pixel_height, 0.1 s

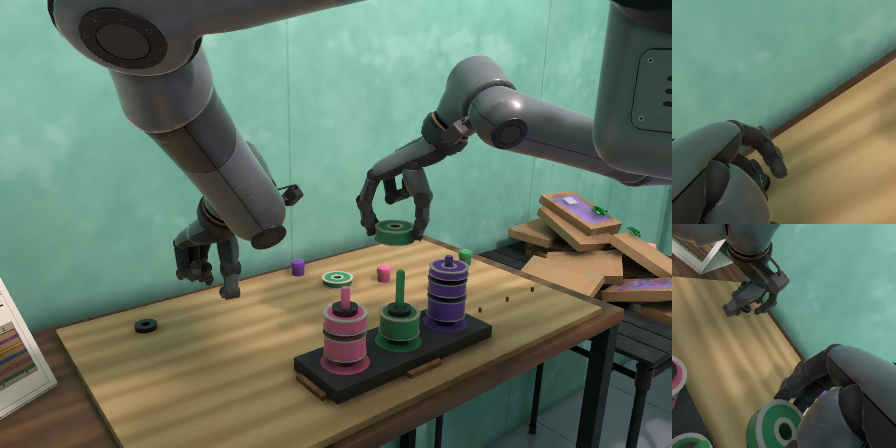R 83 260 797, 0 100 1, -89 0 46, 49, tips 17 12 124, 26 78 125, 6 79 125, -13 42 57. L -179 359 791, 0 100 0, 69 0 -72, 27, tips 17 -17 108, 27 -76 109, 6 -44 75, -13 -40 66. Camera 447, 0 31 95, 100 0 0

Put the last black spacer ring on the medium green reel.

R391234183500499500485t501513498i499494499m500492499r500499501 L180298071500488500499t500500500i500500500m500500500r500500500
